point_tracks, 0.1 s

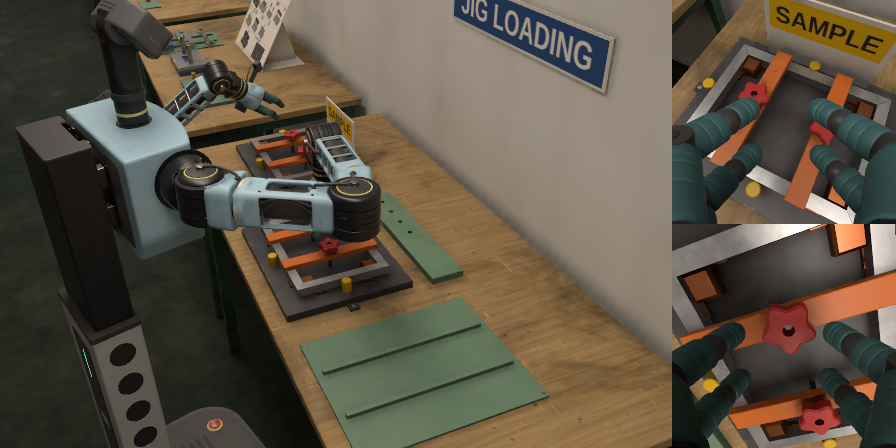R -14 7 1570, 5 84 54, -100 8 -4, 50, tips 19 -33 131, 19 33 131, -19 33 131, -19 -33 131. L -180 -325 1945, 55 23 80, 72 34 -60, 31, tips 19 24 131, 19 -24 131, -19 -24 131, -19 27 131. Base. Camera 966, -4 -84 -54
0: (325.9, 180.0, 1.505)
1: (344.2, 225.0, 1.571)
2: (313.4, 227.5, 1.569)
3: (0.019, -0.033, 0.131)
4: (0.019, 0.033, 0.131)
5: (-0.019, 0.033, 0.131)
6: (-0.019, -0.033, 0.131)
10: (242.8, 91.2, 1.849)
11: (277.0, 109.7, 1.930)
12: (264.9, 105.3, 1.961)
13: (0.019, 0.024, 0.131)
14: (0.019, -0.024, 0.131)
15: (-0.019, -0.024, 0.131)
16: (-0.019, 0.027, 0.131)
base: (0.000, 0.000, 0.000)

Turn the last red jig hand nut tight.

0: (333.4, 165.4, 1.483)
1: (352.5, 212.1, 1.546)
2: (322.2, 217.9, 1.531)
6: (-0.019, -0.032, 0.131)
16: (-0.019, 0.027, 0.132)
